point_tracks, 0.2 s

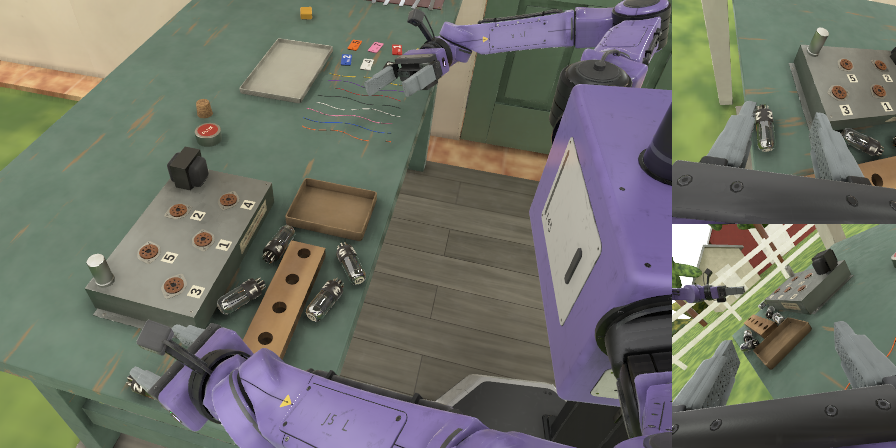R 104 -264 1050, -71 56 -44, -62 -20 76, 94. L -200 156 638, -66 -1 75, 57 -65 50, 54. Camera 697, 0 -69 -72
0: (428.3, 59.2, 1.102)
1: (410.3, 85.9, 1.007)
2: (369.0, 85.6, 1.093)
10: (214.6, 379.3, 0.548)
11: (186.1, 332.3, 0.657)
12: (139.8, 381.2, 0.620)

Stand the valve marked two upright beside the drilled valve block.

0: (428.2, 59.2, 1.102)
1: (410.2, 85.9, 1.007)
2: (368.9, 85.6, 1.093)
10: (205.3, 366.3, 0.588)
11: (173.8, 341.1, 0.695)
12: (135.6, 391.0, 0.651)
